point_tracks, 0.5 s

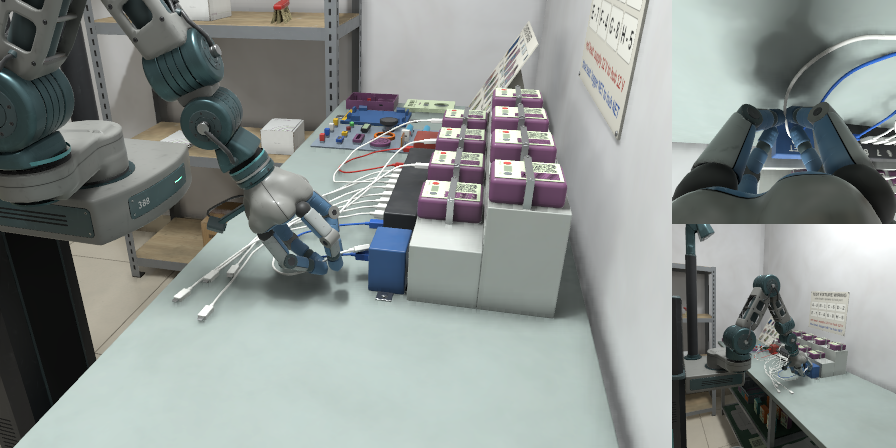R -20 54 875, 55 75 36, 59 -66 47, 15, tips 0 -9 157, 14 0 159, 0 25 158, -25 0 158. Base. Camera 1276, -1 -90 -44
0: (274.1, 197.5, 0.832)
1: (314.6, 267.3, 0.867)
2: (328.8, 251.0, 0.883)
3: (0.000, -0.009, 0.157)
4: (0.014, 0.000, 0.159)
5: (0.000, 0.025, 0.158)
6: (-0.025, 0.000, 0.158)
base: (0.000, 0.000, 0.000)

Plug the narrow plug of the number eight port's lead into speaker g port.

0: (264.1, 184.6, 0.832)
1: (297.3, 260.6, 0.857)
2: (315.4, 247.9, 0.867)
3: (0.000, -0.008, 0.157)
4: (0.008, 0.000, 0.157)
